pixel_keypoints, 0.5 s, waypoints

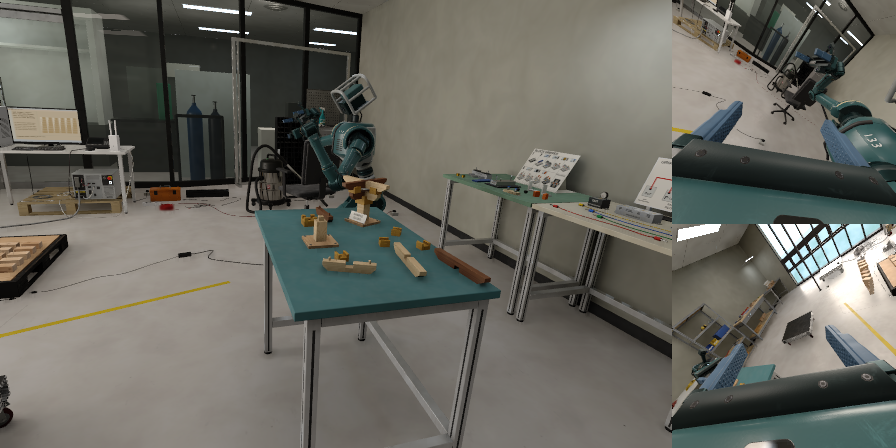R -288 -665 2416, -70 29 -65, -63 19 76, 110. L -196 -490 2073, -32 -15 94, 89 -39 24, 110. Base. Camera 1325, 5 -95 -30

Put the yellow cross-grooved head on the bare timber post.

R468337500 L468360500474356500452368500 B658487616
